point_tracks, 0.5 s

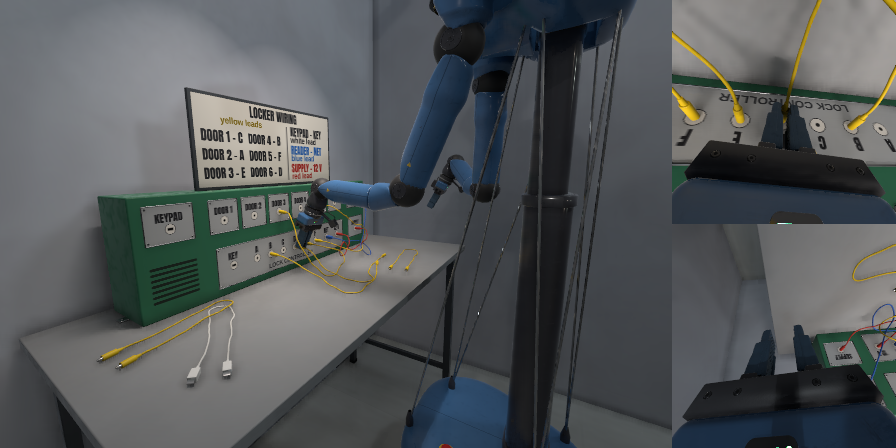R 462 -93 1490, -40 84 36, -45 16 -88, 29. L -128 76 1129, -35 89 30, -58 5 -82, 10. Base. Camera 1157, -2 -99 -17
0: (443.1, 181.8, 1.447)
1: (431.1, 203.3, 1.512)
2: (429.2, 204.4, 1.469)
10: (310.9, 214.5, 1.093)
11: (297.5, 244.2, 1.116)
12: (303.0, 243.3, 1.141)
base: (0.000, 0.000, 0.000)

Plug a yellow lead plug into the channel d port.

0: (443.0, 181.8, 1.448)
1: (430.9, 203.3, 1.512)
2: (429.1, 204.4, 1.470)
10: (306.6, 214.1, 1.105)
11: (294.3, 243.4, 1.132)
12: (298.0, 242.9, 1.148)
